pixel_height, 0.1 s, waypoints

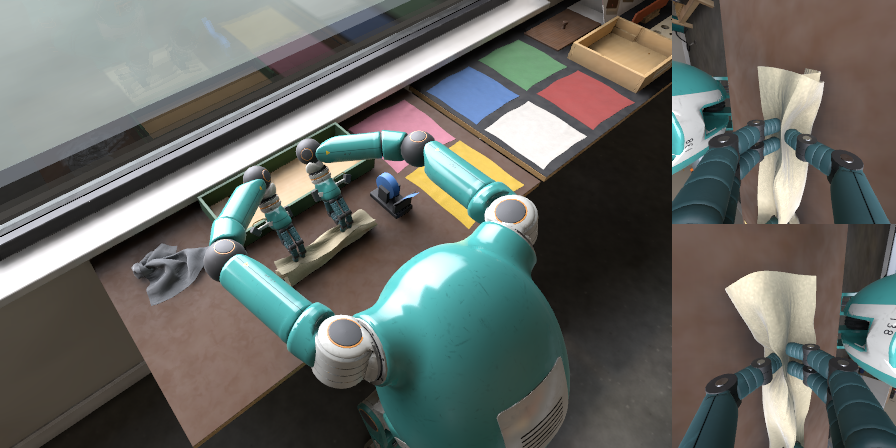R 1 1069 802, 40 76 -52, 46 -65 -60, 1, tips 0 -9 144, 12 9 146, -12 9 146. L -130 1067 701, 41 75 -52, -46 66 60, 2, tips 0 9 143, 12 -10 146, -12 -11 146. Base. Camera 1119, -2 80 60, 100 2 0

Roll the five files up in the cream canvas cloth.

R341224045500500500499t500511495i500490496m500490496 L294253046497500498498t500490495i500510496m500510496 B500500500
